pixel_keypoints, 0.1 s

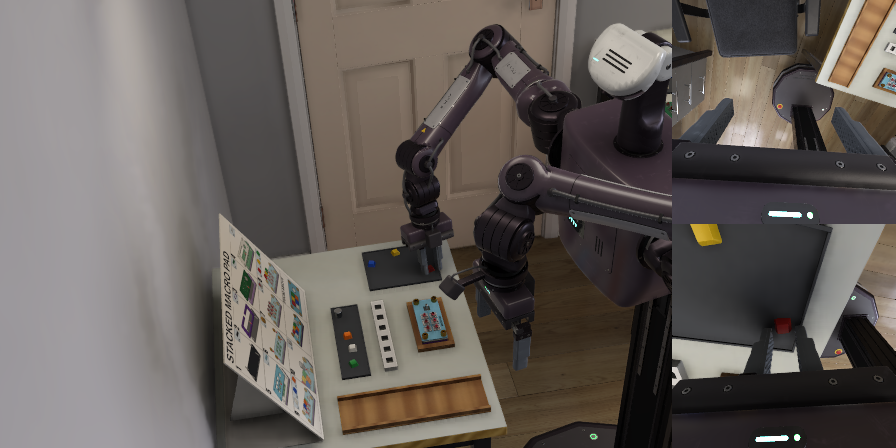R 222 98 2191, 16 85 51, 92 -31 23, 24. L 255 170 1449, 9 76 65, -33 -59 74, 110. Base. Camera 1532, -9 -76 -65

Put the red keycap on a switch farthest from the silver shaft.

R588496500586565500601558500 L665580500645622500683707500 B500500500
